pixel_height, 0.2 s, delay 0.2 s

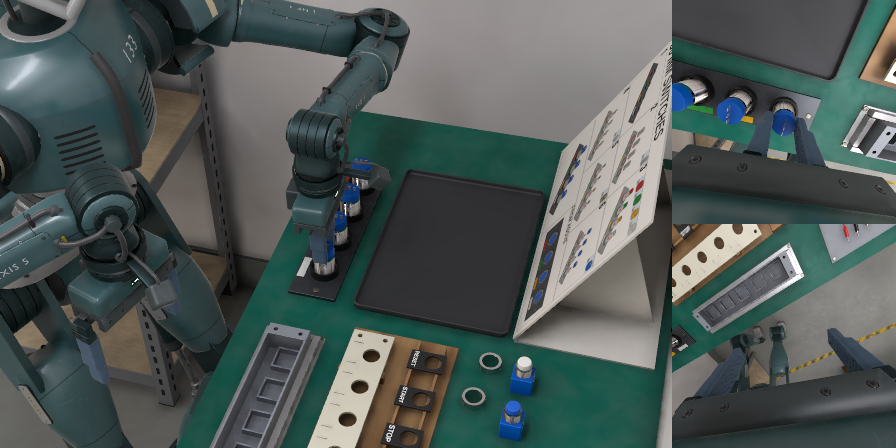R -270 954 839, 0 100 0, -57 0 -82, 110. L -68 1137 1163, 1 100 1, -27 1 -96, 28. Base. Camera 1195, -3 68 73, 100 4 0

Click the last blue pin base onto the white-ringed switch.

R136336240 L323251047500500500489
